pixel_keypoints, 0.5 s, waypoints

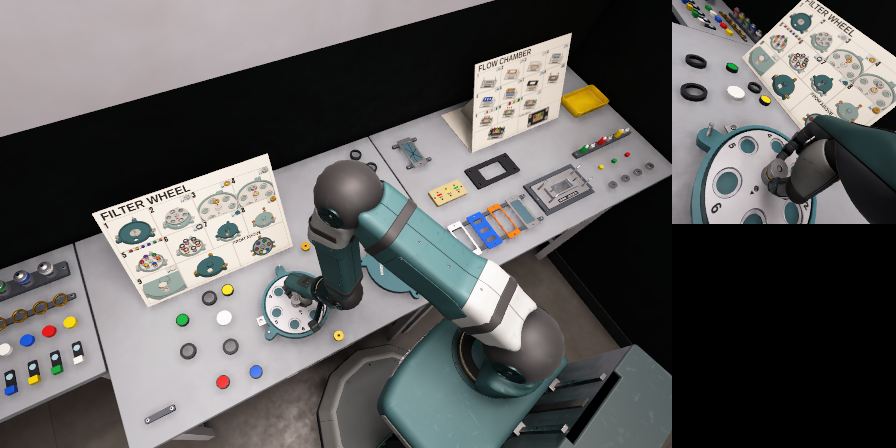R -106 199 1071, -16 54 83, -75 -61 26, 13, tips 11 27 124, 18 65 125, 6 45 62. Base. Camera 1943, 9 -47 -88

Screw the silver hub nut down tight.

R464582500466618500454602502t504493500i499508500m500499510 B500500500
